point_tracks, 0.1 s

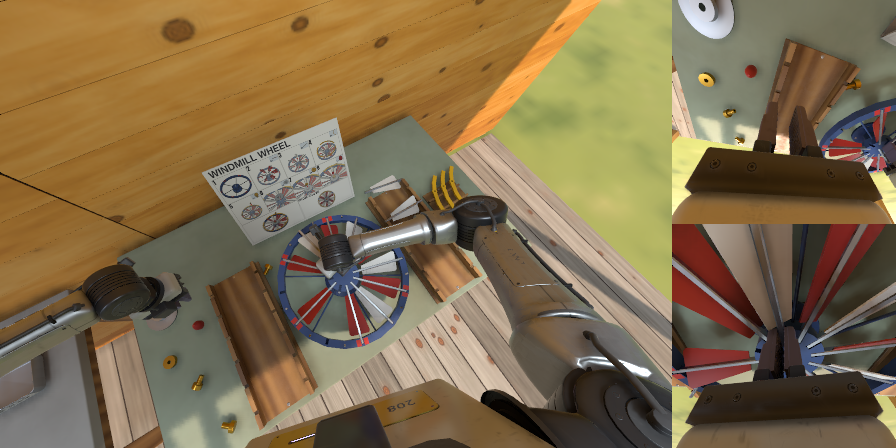R -7 124 714, -3 33 94, 70 -67 26, 6. L -391 184 579, 1 36 93, 79 -58 22, 18. Base. Head -15 69. Camera 801, 0 -36 -93
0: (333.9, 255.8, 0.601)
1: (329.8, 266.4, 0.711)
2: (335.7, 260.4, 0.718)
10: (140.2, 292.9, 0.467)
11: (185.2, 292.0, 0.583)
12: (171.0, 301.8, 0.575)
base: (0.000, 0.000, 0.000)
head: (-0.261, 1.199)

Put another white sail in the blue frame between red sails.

0: (334.4, 256.7, 0.606)
1: (330.8, 266.4, 0.717)
2: (335.4, 261.7, 0.722)
